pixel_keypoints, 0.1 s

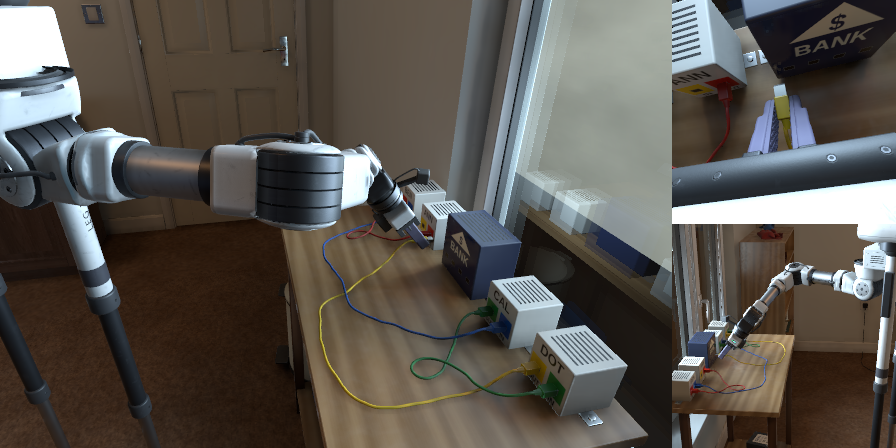R 179 34 922, 60 64 48, 20 47 -86, 14. Base. Camera 538, 0 -88 -47

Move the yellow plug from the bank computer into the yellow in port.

R546454548574504538577510552 B500500500
